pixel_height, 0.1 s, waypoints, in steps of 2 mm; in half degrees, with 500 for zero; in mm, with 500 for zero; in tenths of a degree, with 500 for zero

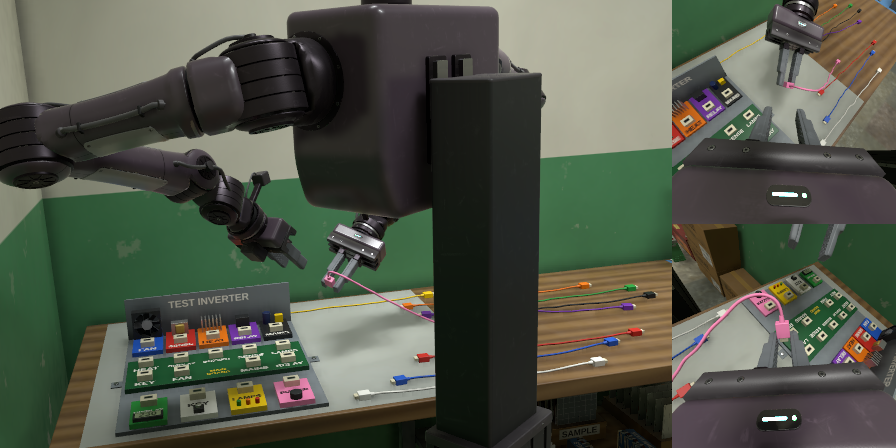R -27 445 1390, -54 58 -61, -84 -31 45, 17. L -99 372 1307, 48 68 56, 80 -7 -60, 34. Base. Camera 1442, -1 23 97, 100 5 0

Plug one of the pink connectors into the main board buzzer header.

R325279505468520490483 L301262530506505499500 B500500500
